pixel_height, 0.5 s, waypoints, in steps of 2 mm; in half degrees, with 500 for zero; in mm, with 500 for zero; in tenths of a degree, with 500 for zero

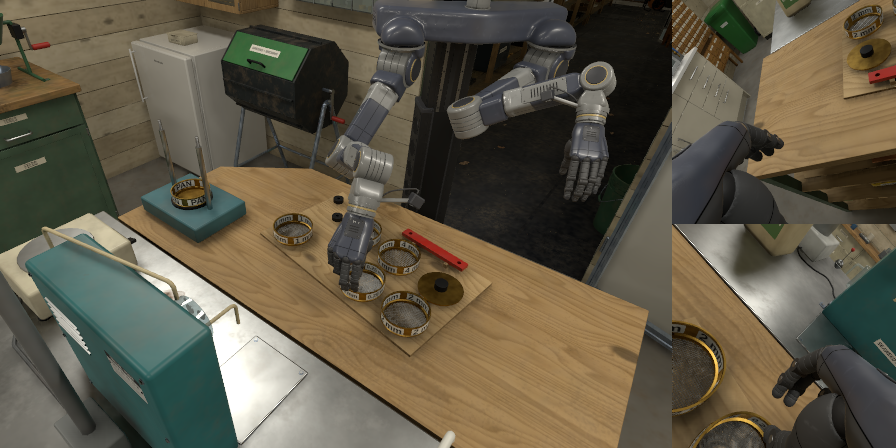R 54 634 642, -1 100 0, -38 0 -93, 26, tips 15 26 124, 24 67 125, 6 67 125, -10 40 66, -22 39 59. L 561 525 868, 0 100 0, 27 0 96, 96, tips 15 12 123, 21 -106 124, 4 -106 125, -13 -107 122, -28 -104 102. Base. Camera 1593, 1 61 79, 100 -2 0

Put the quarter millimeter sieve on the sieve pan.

R354293457500500500501t500500500i500500500m500500500r500500500l501500500 L566181534 B500500500
